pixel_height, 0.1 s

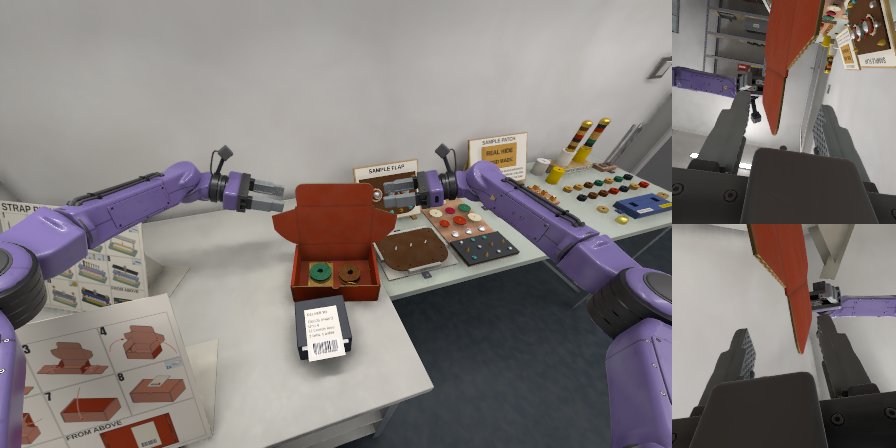R 134 382 530, -95 27 13, -14 -4 -99, 55. L -143 384 518, 94 32 14, -15 0 99, 55. Base. Head -2 42. Camera 632, 0 67 74, 100 0 0

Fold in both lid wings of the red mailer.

R388193250501500501500 L278195251497495494500 B500500500
